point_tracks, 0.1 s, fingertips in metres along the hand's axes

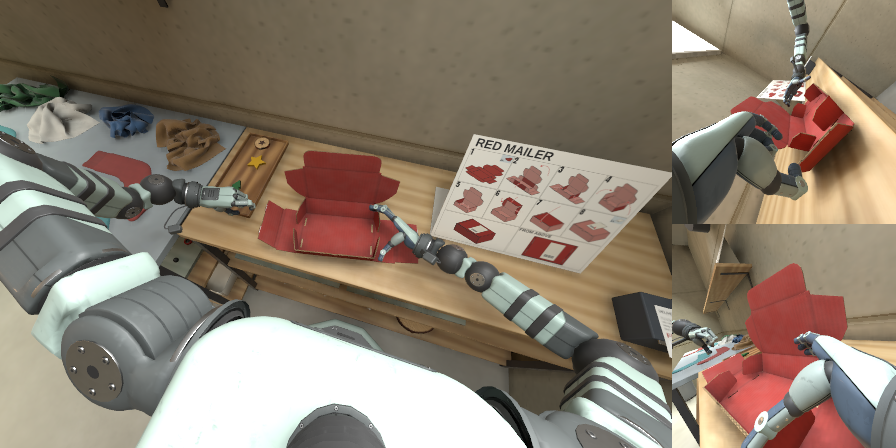R 96 24 650, -94 20 26, -13 -95 27, 81, tips 12 -31 90, 17 109 90, 3 109 92, -11 110 89. L -243 -34 667, 47 30 83, -88 20 43, 25, tips 13 -13 90, 13 -66 91, 5 -37 62, -8 -34 55. Base. Head 17 62. Camera 1462, 0 -47 -88
0: (418.0, 223.1, 0.618)
1: (374.4, 250.8, 0.636)
2: (368.1, 214.1, 0.663)
3 thumb: (0.012, -0.031, 0.090)
4 index: (0.017, 0.109, 0.090)
5 middle: (0.003, 0.109, 0.092)
6 ring: (-0.011, 0.110, 0.089)
10: (205.5, 192.7, 0.568)
11: (239.8, 212.3, 0.677)
12: (251.8, 208.6, 0.658)
13 thumb: (0.013, -0.013, 0.090)
14 index: (0.013, -0.066, 0.091)
15 middle: (0.005, -0.037, 0.062)
16 ring: (-0.008, -0.034, 0.055)
base: (0.000, 0.000, 0.000)
head: (0.305, 1.079)

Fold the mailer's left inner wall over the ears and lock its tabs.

0: (415.6, 219.5, 0.635)
1: (373.1, 246.6, 0.654)
2: (367.1, 210.9, 0.680)
3 thumb: (0.011, -0.031, 0.090)
5 middle: (0.004, 0.109, 0.092)
6 ring: (-0.011, 0.111, 0.088)
10: (205.5, 192.8, 0.568)
11: (239.8, 212.3, 0.677)
12: (251.8, 208.7, 0.657)
13 thumb: (0.013, -0.013, 0.091)
14 index: (0.013, -0.065, 0.091)
16 ring: (-0.008, -0.033, 0.055)
